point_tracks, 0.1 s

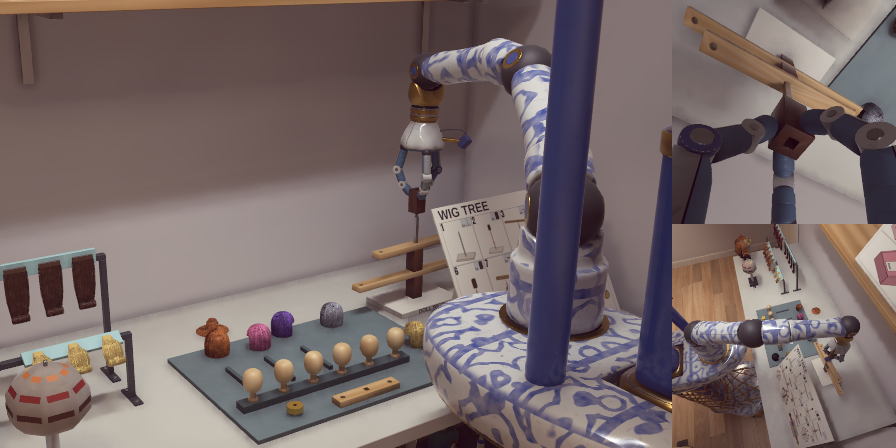R 175 -71 1860, -4 96 29, -78 15 -61, 22, tips 0 -14 145, 20 11 146, -17 10 146. Base. Camera 747, 1 -95 -30
0: (422.0, 133.4, 1.826)
1: (425.0, 188.1, 1.873)
2: (410.8, 190.6, 1.848)
3: (0.000, -0.014, 0.145)
4: (0.020, 0.011, 0.146)
5: (-0.017, 0.010, 0.146)
base: (0.000, 0.000, 0.000)

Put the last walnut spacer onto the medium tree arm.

0: (421.7, 138.8, 1.829)
1: (422.1, 193.8, 1.872)
2: (413.0, 195.4, 1.856)
3: (0.000, -0.012, 0.144)
4: (0.007, 0.009, 0.141)
5: (-0.004, 0.007, 0.141)
